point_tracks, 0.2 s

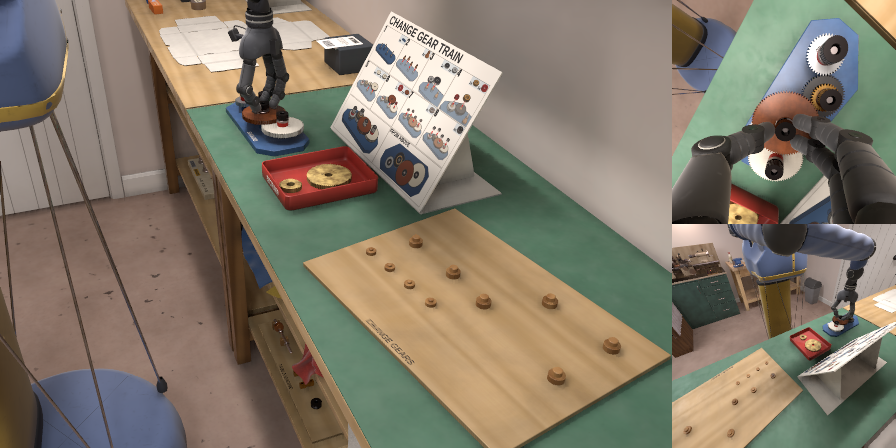R -169 -283 1606, -2 84 54, 59 -43 68, 21, tips 0 -23 177, 15 20 178, -15 20 178. Base. Camera 1571, 1 -84 -54
0: (259.7, 49.4, 1.541)
1: (255.8, 102.8, 1.592)
2: (267.5, 97.4, 1.620)
3: (0.000, -0.023, 0.177)
4: (0.015, 0.020, 0.178)
5: (-0.015, 0.020, 0.178)
base: (0.000, 0.000, 0.000)

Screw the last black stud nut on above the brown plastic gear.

0: (259.8, 49.4, 1.540)
1: (258.3, 104.3, 1.586)
2: (265.5, 95.9, 1.626)
3: (0.000, -0.028, 0.177)
4: (0.015, 0.026, 0.178)
5: (-0.015, 0.026, 0.178)
